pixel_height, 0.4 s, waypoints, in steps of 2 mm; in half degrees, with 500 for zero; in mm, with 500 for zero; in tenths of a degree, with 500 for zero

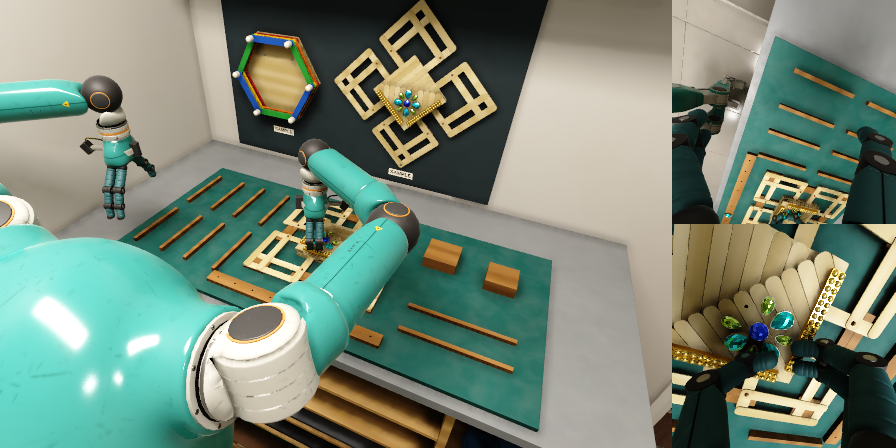R -37 658 789, 0 99 -10, -1 -10 -99, 13, tips 0 -15 130, 12 15 130, -12 16 131. L -455 528 803, 0 100 1, 10 -1 99, 126, tips 0 88 138, 12 -86 139, -12 -87 139. Base. Camera 1507, 1 60 80, 100 -2 0

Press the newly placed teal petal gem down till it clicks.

R315239431500509500514t500489505i500503501m500502500 L135193489500500500500t500500500i500500500m500500500 B500500500
